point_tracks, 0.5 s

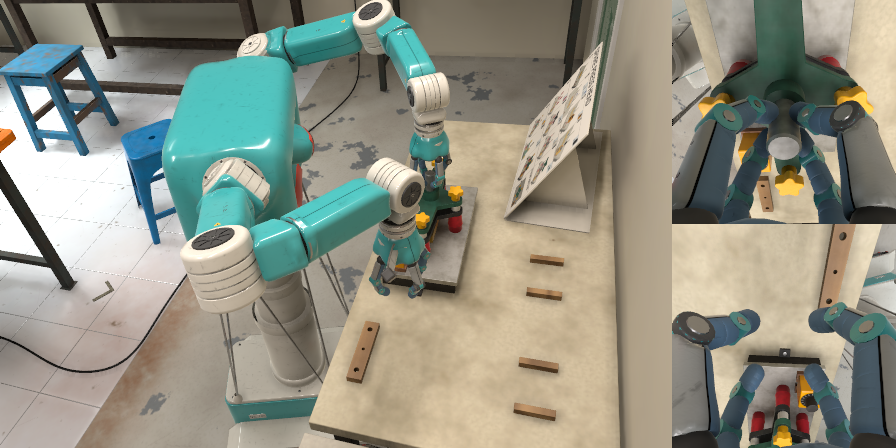R 114 100 1042, 12 75 66, -51 -52 68, 50, tips 0 -31 123, 32 0 123, 0 32 123, -31 0 123. L 206 -97 1295, 12 74 66, 91 -36 23, 16, tips 0 14 122, 15 0 123, 0 -14 122, -14 0 123. Base. Camera 983, -13 -74 -66
0: (396.8, 229.7, 0.963)
1: (412.2, 292.3, 1.018)
2: (388.8, 268.8, 1.066)
3: (0.000, -0.031, 0.123)
4: (0.032, 0.000, 0.123)
5: (0.000, 0.032, 0.123)
6: (-0.031, 0.000, 0.123)
10: (428.2, 132.1, 1.216)
11: (436.4, 175.7, 1.300)
12: (422.2, 181.2, 1.291)
13: (0.000, 0.014, 0.122)
14: (0.015, 0.000, 0.123)
15: (0.000, -0.014, 0.122)
16: (-0.014, 0.000, 0.123)
base: (0.000, 0.000, 0.000)

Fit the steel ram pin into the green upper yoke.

0: (396.8, 229.7, 0.963)
1: (412.2, 292.2, 1.018)
2: (388.8, 268.8, 1.066)
3: (0.000, -0.032, 0.123)
6: (-0.032, 0.000, 0.123)
10: (428.0, 134.1, 1.220)
11: (433.3, 178.6, 1.301)
12: (425.1, 181.8, 1.297)
13: (0.000, 0.007, 0.118)
14: (0.004, 0.001, 0.118)
15: (-0.001, -0.005, 0.117)
16: (-0.004, 0.001, 0.117)
